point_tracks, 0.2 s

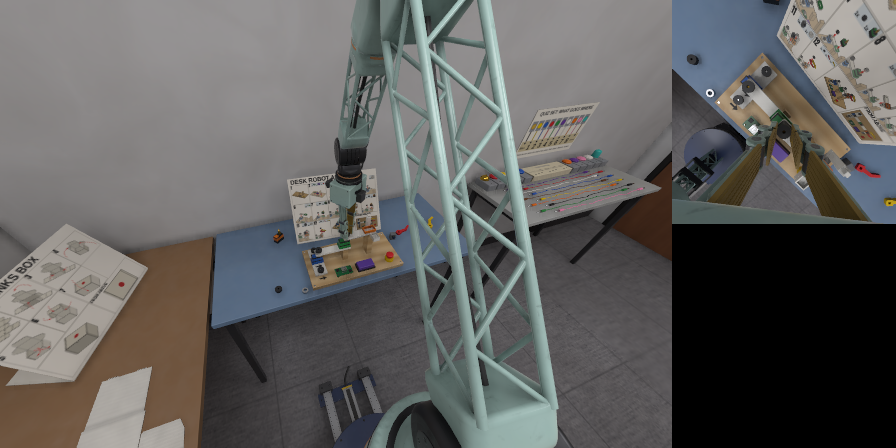R 43 28 967, 0 75 66, 55 -55 63, 26. Base. Camera 826, 0 -75 -66
0: (346.7, 206.0, 0.888)
1: (342.8, 233.2, 0.953)
2: (348.7, 226.7, 0.982)
base: (0.000, 0.000, 0.000)

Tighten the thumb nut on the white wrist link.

0: (346.7, 205.9, 0.889)
1: (344.4, 231.1, 0.962)
2: (347.1, 228.3, 0.974)
base: (0.000, 0.000, -0.001)
